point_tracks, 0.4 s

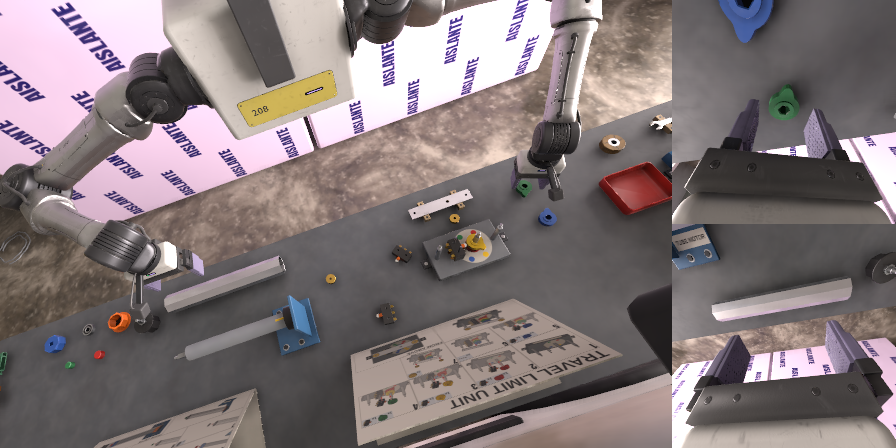R -359 114 726, 18 43 89, -94 33 3, 94. L 518 -116 866, 18 44 88, -97 -4 22, 57. Base. Camera 851, -18 -43 -89
0: (137.9, 255.4, 0.619)
1: (199.6, 265.2, 0.724)
2: (152.7, 281.8, 0.727)
10: (544.7, 151.9, 0.760)
11: (511.4, 179.9, 0.874)
12: (543.1, 180.2, 0.857)
base: (0.000, 0.000, 0.000)

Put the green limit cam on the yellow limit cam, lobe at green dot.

0: (137.8, 255.4, 0.619)
1: (199.6, 265.2, 0.724)
2: (152.6, 281.9, 0.727)
10: (540.3, 158.3, 0.784)
11: (516.1, 184.7, 0.894)
12: (531.0, 185.0, 0.886)
